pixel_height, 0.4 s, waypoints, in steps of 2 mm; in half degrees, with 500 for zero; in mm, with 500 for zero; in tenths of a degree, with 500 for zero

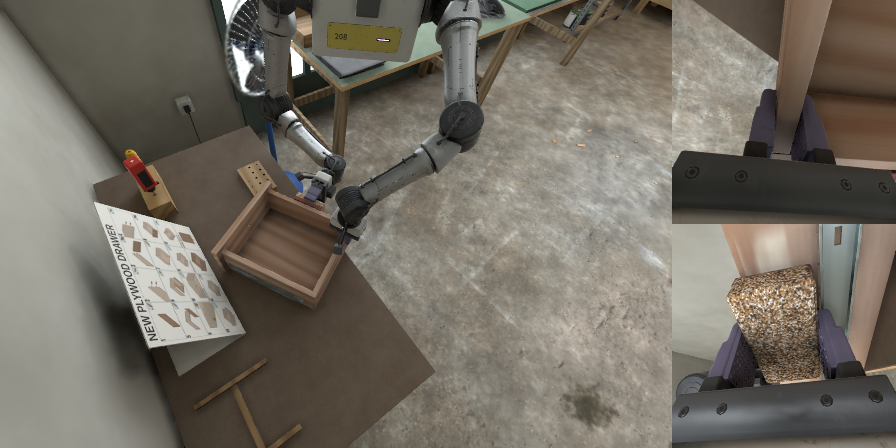R -42 832 600, -45 1 -89, -2 100 2, 54. L 72 828 476, -2 100 1, -88 -2 48, 17. Base. Camera 1700, 4 85 53, 100 -5 0

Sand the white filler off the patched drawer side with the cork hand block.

R332214435500507500490 L346234436500503499483 B500500500
